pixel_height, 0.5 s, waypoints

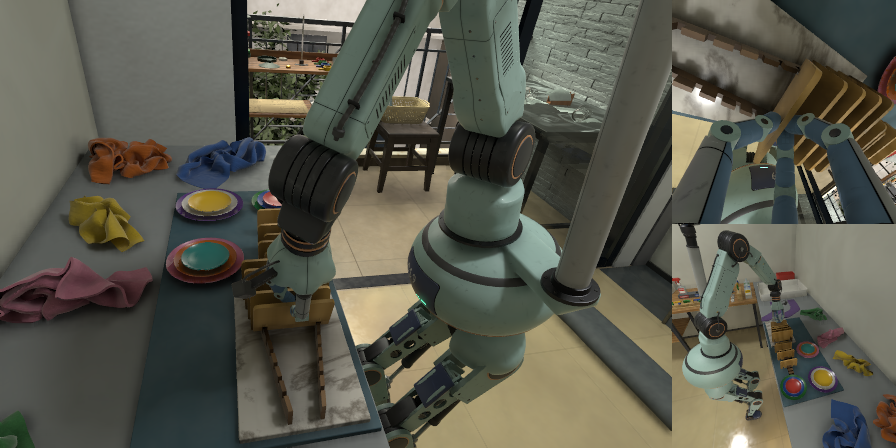R -22 434 462, -7 96 27, -22 -28 94, 1, tips 0 -11 147, 6 5 146, -5 5 146. Base. Camera 548, 5 53 85, 100 -9 0

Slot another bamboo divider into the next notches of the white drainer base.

R294305108500500500506t500517490i482488487m518487486 B500500500
